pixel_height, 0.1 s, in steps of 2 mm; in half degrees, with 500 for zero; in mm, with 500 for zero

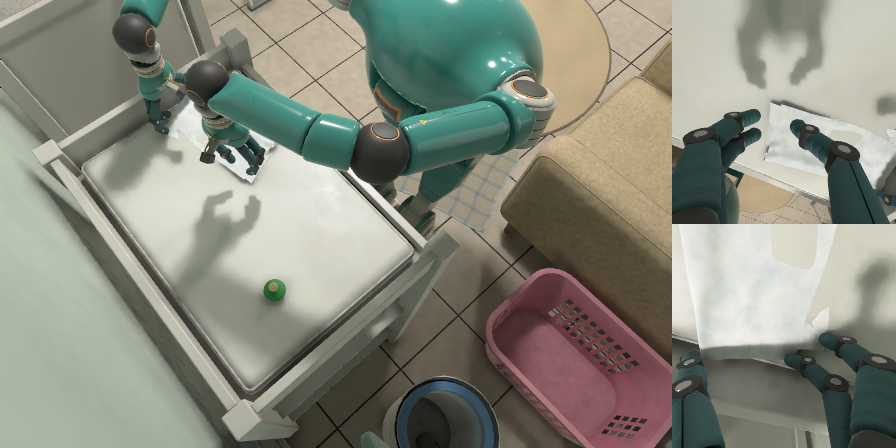R -375 917 677, 0 100 -1, -47 -1 -88, 104, tips 0 -95 134, 12 46 147, -12 7 146. L -204 860 516, 1 100 0, -92 2 39, 32, tips 0 16 148, 12 -34 147, -12 -33 146. Camera 1837, 0 92 40, 100 0 0

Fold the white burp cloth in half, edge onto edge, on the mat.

R172112459501500500501t500500501i500501500m500502500 L236159488500500500499t500500500i500500500m500500500
